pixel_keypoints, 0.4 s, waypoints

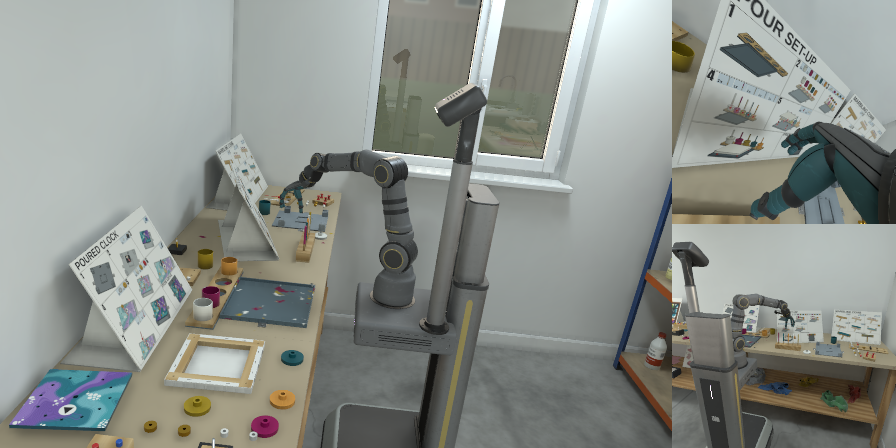R -164 -61 1992, -9 94 34, -85 -25 47, 72, tips 13 -3 105, 18 81 106, 4 81 105. Base. Camera 1625, 9 -94 -34

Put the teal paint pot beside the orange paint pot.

R457427500466479499444469501t500500500i500499500m500500500 B500374501
